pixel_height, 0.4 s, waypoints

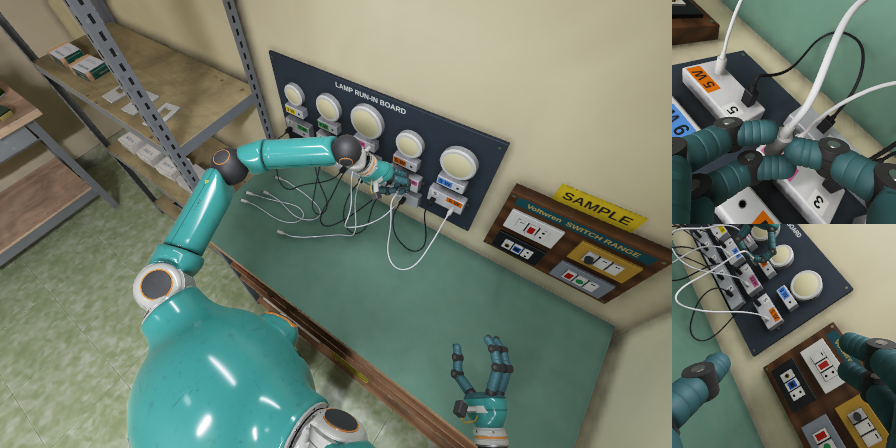R 240 765 179, 2 -7 100, 52 -85 -7, 79, tips 0 -48 146, 12 47 147, -12 48 147. L 125 759 610, 60 79 9, -79 59 16, 0, tips 0 9 129, 12 -12 131, -12 1 128. Base. Camera 1024, -6 83 55, 100 7 0

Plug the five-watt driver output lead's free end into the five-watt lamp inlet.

R473347259500500500501t500500500i500500500m500500500 L399189265501500499500t500492494i500511494m500502498 B500500500
